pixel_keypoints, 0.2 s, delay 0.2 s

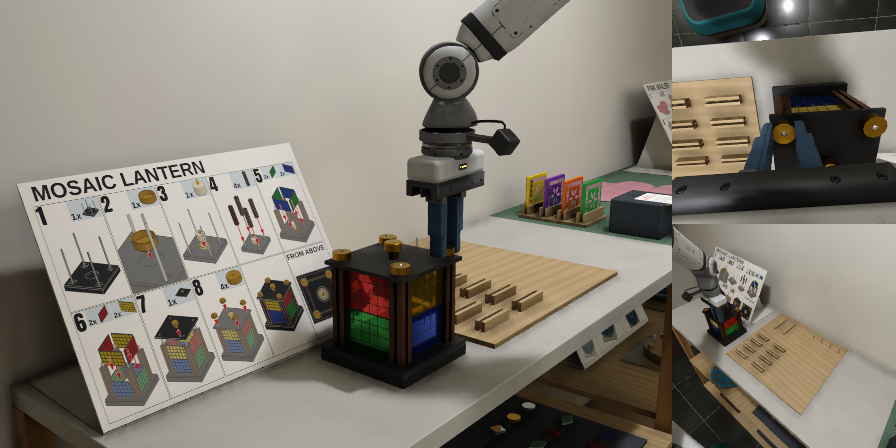R 143 28 975, 2 97 25, -66 20 -72, 22. Camera 423, -2 -97 -24

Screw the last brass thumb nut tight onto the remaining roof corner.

R609394499620530482595529516
